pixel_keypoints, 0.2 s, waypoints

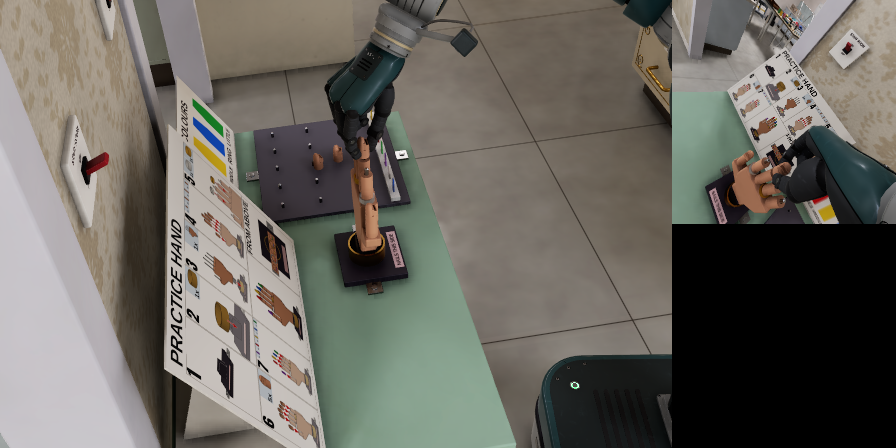R 38 -107 1093, 1 72 70, -77 45 -45, 1, tips 16 37 124, 16 61 125, 6 45 63, -10 43 56, -22 42 51. Base. Camera 905, -6 -72 -69

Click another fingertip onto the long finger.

R528276502531382501522389503t504528488i504472487m500500500r500499501l501499501 B500500500
